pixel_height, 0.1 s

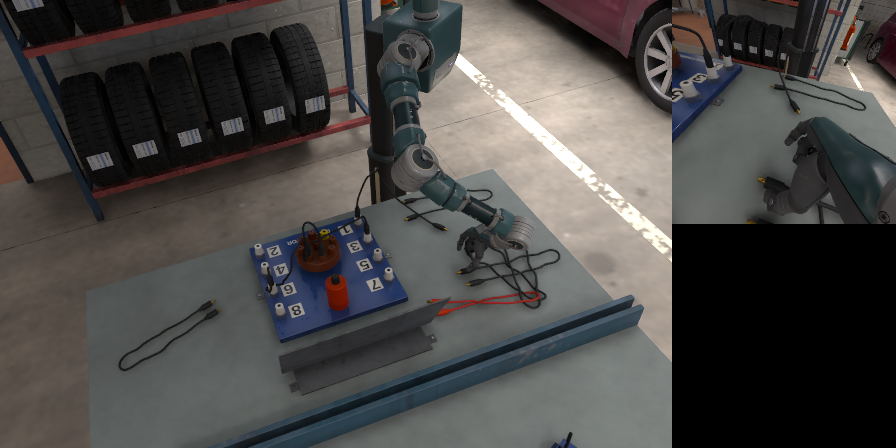R 257 1260 1178, -43 90 -9, -19 0 98, 46, tips 15 5 122, 15 88 123, 6 44 75, -10 40 66, -22 39 59. Base. Camera 1283, -6 68 73, 100 9 0

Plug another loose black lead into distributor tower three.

R464256020502500500499t500500500i500500500m500500500r500500499l500500500
